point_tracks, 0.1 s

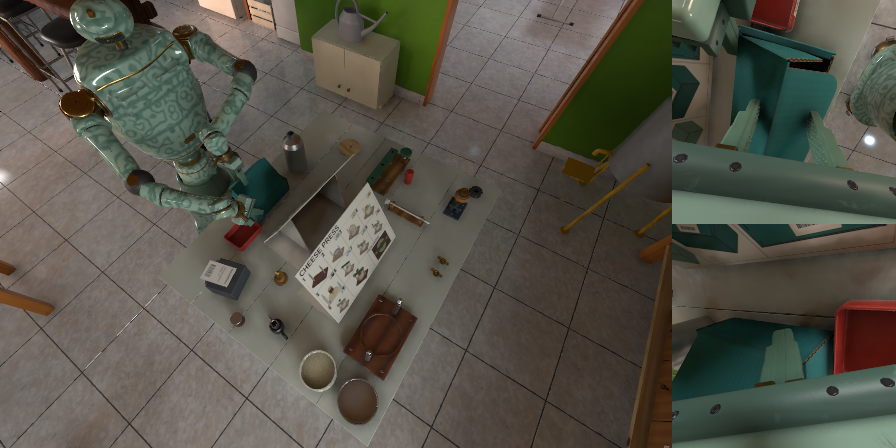R -316 -52 1293, 44 2 90, -34 93 14, 0. L -388 -179 1266, 22 59 77, -80 -34 49, 51. Base. Camera 1156, -4 -50 -87
0: (238.0, 208.5, 1.186)
1: (259.6, 208.1, 1.292)
2: (258.2, 212.6, 1.295)
10: (224.7, 156.5, 1.174)
11: (233.7, 176.6, 1.284)
12: (245.2, 181.3, 1.249)
base: (0.000, 0.000, 0.000)

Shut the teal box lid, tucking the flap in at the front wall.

0: (238.1, 208.6, 1.187)
1: (259.6, 208.1, 1.293)
2: (258.1, 212.6, 1.296)
10: (224.6, 157.5, 1.185)
11: (235.5, 178.6, 1.292)
12: (246.1, 182.2, 1.252)
